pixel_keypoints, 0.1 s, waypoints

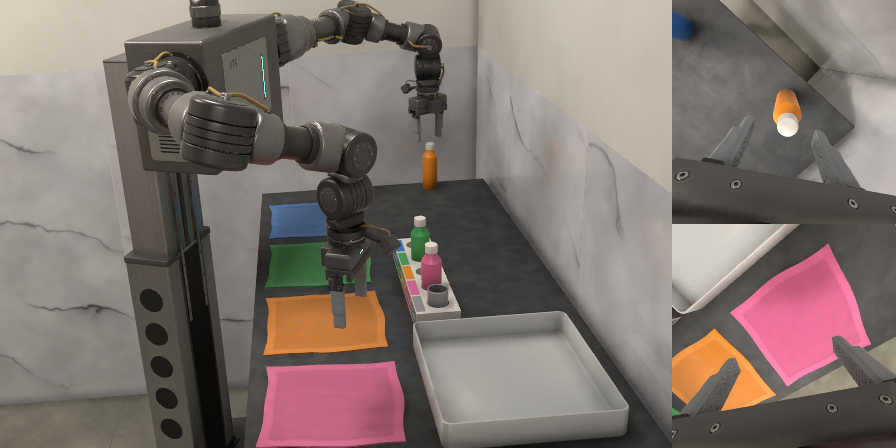R 26 143 1422, 5 92 38, -32 37 -87, 110. L 277 -267 2424, 5 92 38, 85 -24 46, 68. Base. Camera 855, -5 -92 -38

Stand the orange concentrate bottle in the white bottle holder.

R511526500 L590311501602365501579373501 B500500500
